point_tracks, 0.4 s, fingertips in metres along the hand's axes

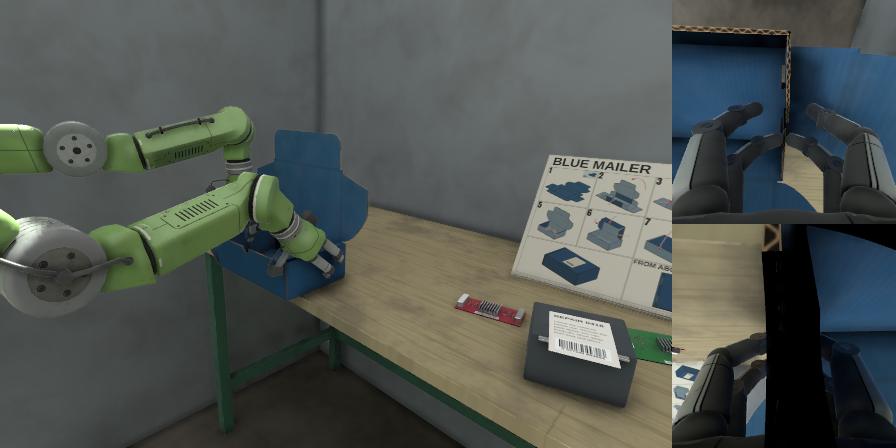R -19 88 848, 46 52 72, -75 -21 63, 3, tips 18 -10 143, 18 9 141, -18 8 144, -18 -11 143. L -218 21 977, 4 94 34, -73 -21 65, 48, tips 18 32 146, 18 -32 147, -18 -9 140, -18 10 140. Base. Camera 1165, 1 -96 -28
0: (296.9, 235.8, 0.761)
1: (330.4, 265.5, 0.840)
2: (322.4, 262.5, 0.855)
3 thumb: (0.018, -0.010, 0.143)
4 index: (0.018, 0.009, 0.141)
5 middle: (-0.018, 0.008, 0.144)
6 ring: (-0.018, -0.011, 0.143)
10: (240.5, 184.0, 0.936)
11: (238.6, 228.4, 0.999)
12: (254.7, 234.4, 0.955)
13 thumb: (0.018, 0.032, 0.146)
14 index: (0.018, -0.032, 0.147)
15 middle: (-0.018, -0.009, 0.140)
16 ring: (-0.018, 0.010, 0.140)
base: (0.000, 0.000, 0.000)

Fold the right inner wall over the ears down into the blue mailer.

0: (295.0, 236.4, 0.764)
1: (329.4, 265.9, 0.841)
2: (322.7, 263.3, 0.854)
3 thumb: (0.018, 0.007, 0.133)
4 index: (0.018, -0.014, 0.126)
5 middle: (-0.018, -0.028, 0.118)
6 ring: (-0.018, 0.019, 0.125)
10: (228.1, 159.8, 0.944)
11: (228.0, 204.7, 1.013)
12: (245.4, 209.9, 0.964)
13 thumb: (0.018, 0.036, 0.146)
14 index: (0.018, -0.035, 0.147)
15 middle: (-0.018, -0.034, 0.146)
16 ring: (-0.018, 0.034, 0.146)
